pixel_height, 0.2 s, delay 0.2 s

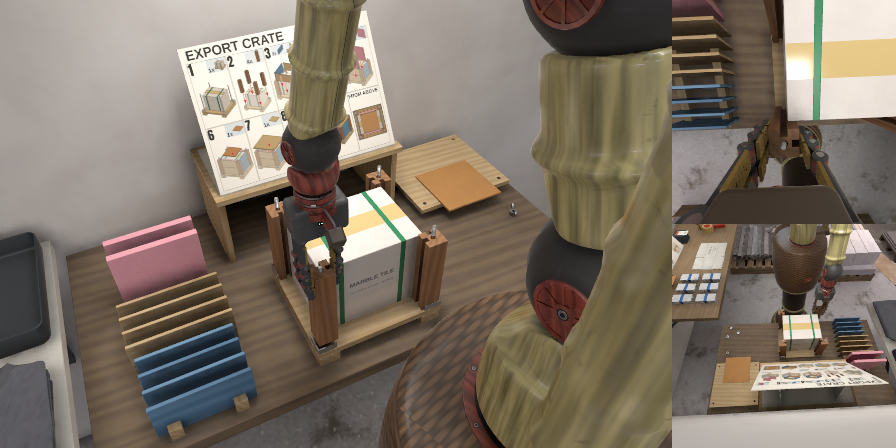R -44 697 635, 0 100 0, 90 0 43, 39. Base. Camera 917, -2 67 74, 100 3 0

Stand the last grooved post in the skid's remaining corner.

R320285199500500500513 B500500500
